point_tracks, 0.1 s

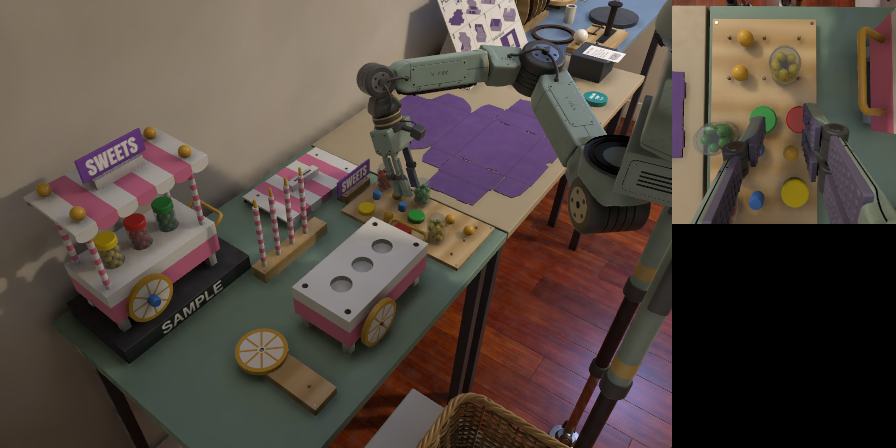R 162 -90 1320, 32 85 42, -64 52 -57, 34. Base. Camera 936, -3 -75 -66
0: (391.7, 134.4, 1.270)
1: (413.3, 177.3, 1.335)
2: (399.7, 188.8, 1.304)
base: (0.000, 0.000, 0.000)

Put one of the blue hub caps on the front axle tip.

0: (384.6, 135.0, 1.328)
1: (409.8, 175.7, 1.385)
2: (396.7, 186.9, 1.354)
